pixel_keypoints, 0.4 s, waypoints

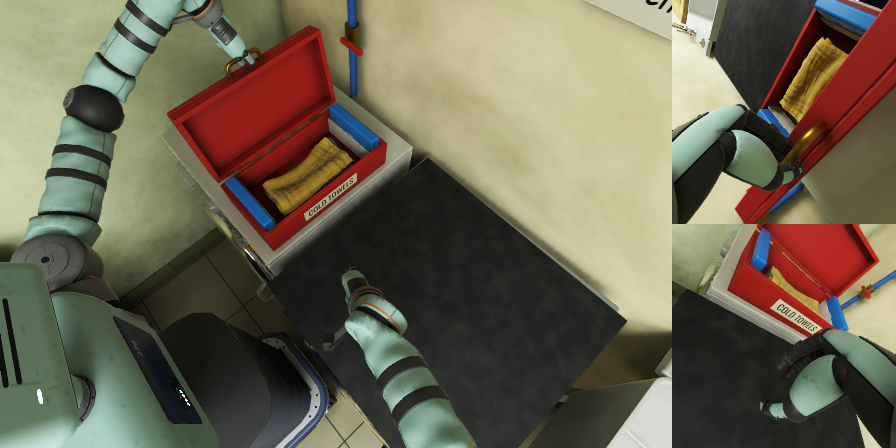R 35 145 708, 7 43 90, -23 -87 44, 30, tips 13 18 105, 18 60 105, 3 61 105. L -214 -373 779, 2 -8 100, -73 -68 -4, 3, tips 13 -29 103, 18 -43 104, 4 -47 105. Base. Camera 1693, -7 -43 -90

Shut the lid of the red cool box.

R516579500519619502514588498t500499500i500501501m500500500 L413239449421265455426274457t500492498i500503499m500504498 B500501500
